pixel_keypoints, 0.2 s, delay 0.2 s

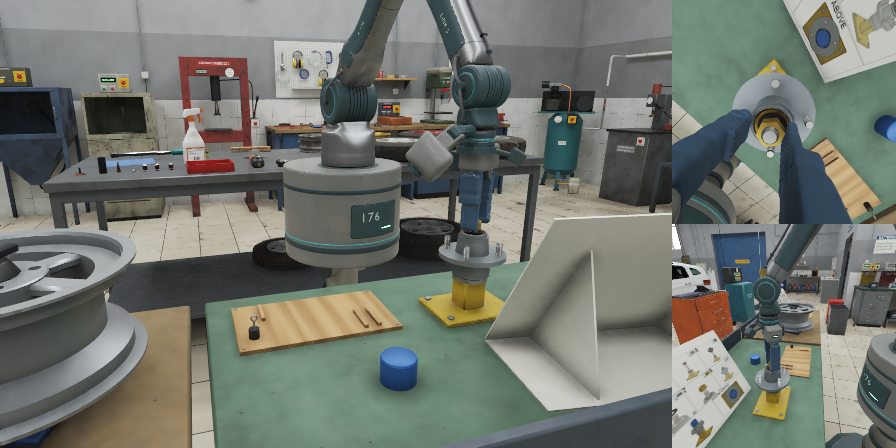R 256 -1 860, 0 96 26, -64 21 -74, 38. Base. Camera 418, 0 -96 -27

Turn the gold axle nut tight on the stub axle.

R646405492634493500648505485
